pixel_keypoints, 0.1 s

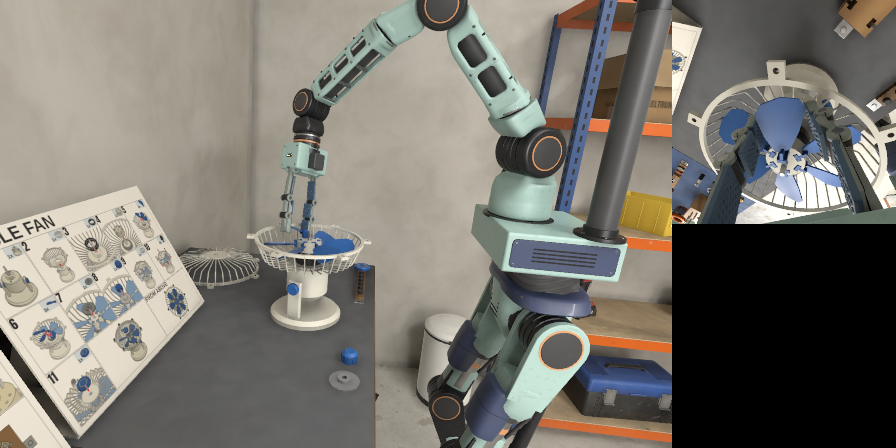R -92 0 956, -12 99 -3, 66 10 74, 50. Base. Camera 449, 7 -96 -26

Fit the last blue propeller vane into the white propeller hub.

R466425501451499506469503498 B500500500
